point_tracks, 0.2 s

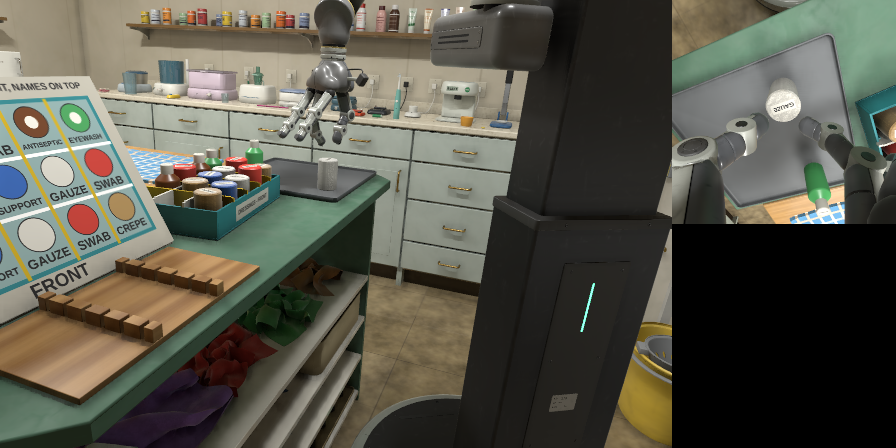R -17 -216 1152, -6 95 32, -69 20 -69, 31, tips 0 -28 176, 30 124 157, 0 26 178, -30 122 159. Base. Camera 1109, 5 -94 -33
0: (330.8, 83.8, 1.114)
1: (335.5, 134.1, 1.170)
2: (320.8, 135.5, 1.135)
3: (0.000, -0.028, 0.176)
4: (0.030, 0.124, 0.157)
5: (0.000, 0.026, 0.178)
6: (-0.030, 0.122, 0.159)
base: (0.000, 0.000, 0.000)

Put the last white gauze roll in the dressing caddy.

0: (330.0, 90.8, 1.119)
1: (337.7, 140.2, 1.183)
2: (316.9, 142.5, 1.133)
3: (0.000, -0.041, 0.176)
4: (0.030, 0.123, 0.157)
5: (0.000, 0.038, 0.178)
6: (-0.030, 0.126, 0.156)
